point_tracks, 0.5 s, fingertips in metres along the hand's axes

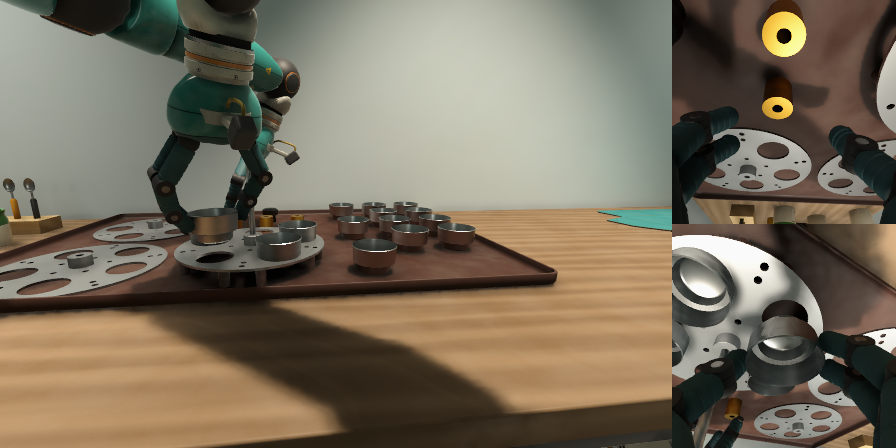R -144 -14 358, -23 85 47, -78 13 -61, 48, tips 0 -33 145, 12 32 146, -12 33 147. L -192 -44 575, -39 91 13, 16 21 -97, 65, tips 0 42 145, 12 -40 146, -12 -41 147. Base. Head 27 13. Camera 150, 0 -97 -22
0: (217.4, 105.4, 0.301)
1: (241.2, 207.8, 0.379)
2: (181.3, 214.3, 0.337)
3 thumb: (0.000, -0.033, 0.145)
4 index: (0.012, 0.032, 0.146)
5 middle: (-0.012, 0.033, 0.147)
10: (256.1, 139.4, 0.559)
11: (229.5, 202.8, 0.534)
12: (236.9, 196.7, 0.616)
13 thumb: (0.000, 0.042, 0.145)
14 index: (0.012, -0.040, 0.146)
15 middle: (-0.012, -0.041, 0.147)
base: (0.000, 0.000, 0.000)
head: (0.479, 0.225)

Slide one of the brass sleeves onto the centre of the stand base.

0: (216.4, 121.0, 0.304)
1: (234.6, 219.9, 0.378)
2: (188.3, 226.0, 0.345)
3 thumb: (0.000, -0.022, 0.143)
4 index: (0.012, 0.024, 0.145)
5 middle: (-0.012, 0.024, 0.145)
10: (257.8, 143.5, 0.564)
11: (229.6, 205.9, 0.539)
12: (237.6, 199.1, 0.622)
13 thumb: (0.000, 0.041, 0.145)
15 middle: (-0.012, -0.040, 0.147)
head: (0.478, 0.223)
